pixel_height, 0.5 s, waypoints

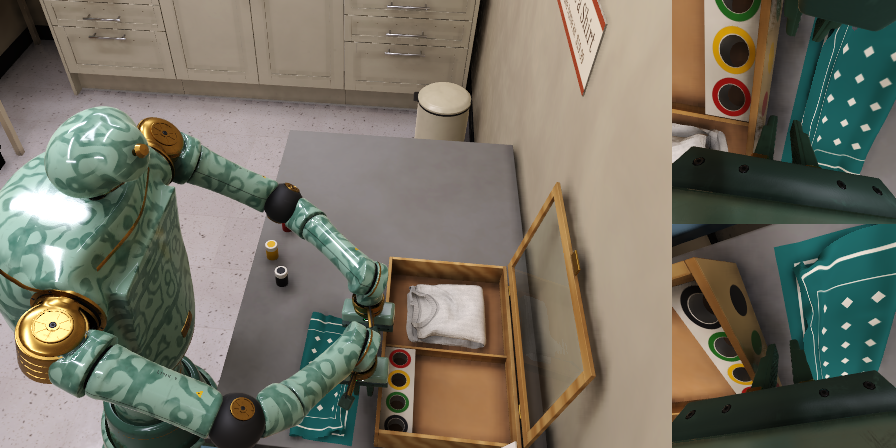R 46 1220 677, 7 99 11, -99 6 12, 18. L 63 1219 791, 4 99 -12, -98 6 17, 20. Base. Camera 1261, -1 72 69, 100 1 0

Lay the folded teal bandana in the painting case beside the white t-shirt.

R360383061 L366338062500500500500 B500500500
